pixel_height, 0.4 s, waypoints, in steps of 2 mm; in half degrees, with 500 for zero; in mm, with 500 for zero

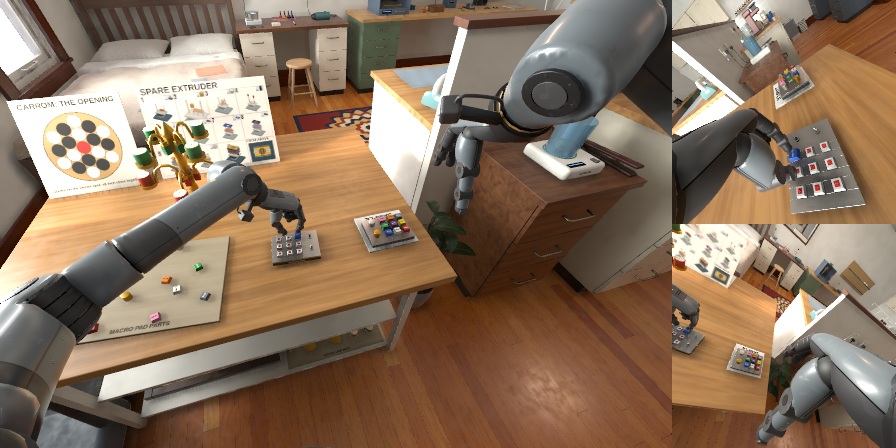R 183 264 351, 0 100 0, 7 0 100, 96, tips 17 -13 122, 29 106 124, 6 107 125, -18 107 121. L -124 549 513, 3 100 -1, -89 2 -46, 9, tips 17 -28 124, 25 -65 125, 6 -44 75, -13 -40 67. Camera 1406, 0 72 69, 100 0 0

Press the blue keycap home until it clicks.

R452179571 L288228427t500500500i500501500m500500499r500500499
